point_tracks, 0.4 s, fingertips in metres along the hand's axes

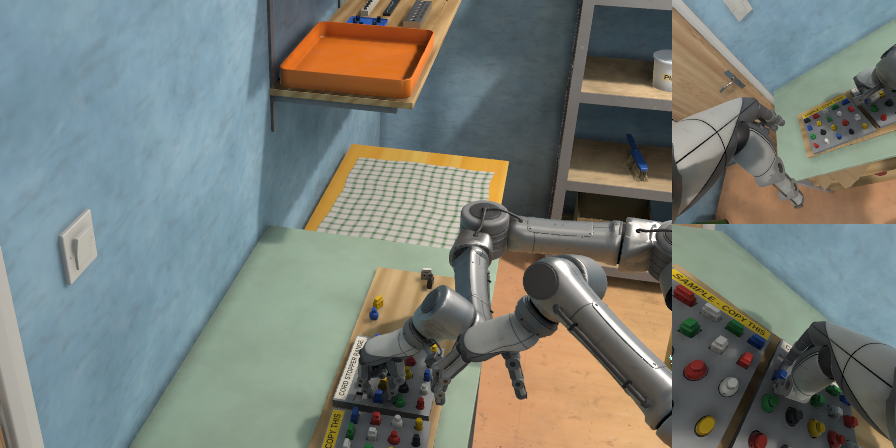R 82 323 1681, -2 86 52, -97 -15 20, 6, tips 16 35 134, 17 66 135, 7 49 67, -11 47 60. L 219 248 1339, 0 86 50, 100 1 -2, 104, tips 9 10 133, 25 -112 135, 6 -113 135, -11 -113 131. Base. Camera 1164, 1 -86 -50
0: (381.0, 342.8, 1.619)
1: (384.6, 393.6, 1.678)
2: (371.2, 391.1, 1.684)
3 thumb: (0.016, 0.035, 0.134)
4 index: (0.017, 0.066, 0.135)
5 middle: (0.007, 0.049, 0.067)
6 ring: (-0.011, 0.047, 0.060)
10: (486.5, 322.8, 1.279)
11: (520.3, 387.4, 1.338)
12: (438.6, 386.0, 1.340)
13 thumb: (0.009, 0.010, 0.133)
14 index: (0.025, -0.112, 0.135)
15 middle: (0.006, -0.113, 0.135)
16 ring: (-0.011, -0.113, 0.131)
base: (0.000, 0.000, 0.000)

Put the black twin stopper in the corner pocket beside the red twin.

0: (380.1, 336.6, 1.612)
1: (386.4, 388.4, 1.671)
2: (367.5, 384.8, 1.678)
3 thumb: (0.015, 0.027, 0.134)
4 index: (0.016, 0.072, 0.135)
5 middle: (0.006, 0.047, 0.074)
6 ring: (-0.011, 0.043, 0.068)
10: (486.5, 322.8, 1.278)
11: (520.3, 387.4, 1.338)
12: (438.6, 386.0, 1.340)
